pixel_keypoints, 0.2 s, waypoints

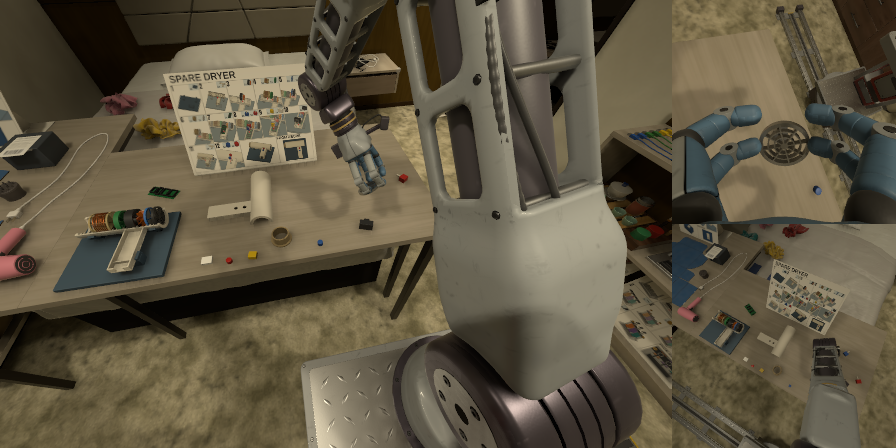R 103 -100 619, 52 74 42, -15 57 -81, 38, tips 19 -27 130, 18 27 131, -18 31 132, -18 -31 132. Base. Camera 559, 0 -63 -78

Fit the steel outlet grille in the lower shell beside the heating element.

R516376500540431505540448495t500500500i500500500m500478489r500522490 B500576498
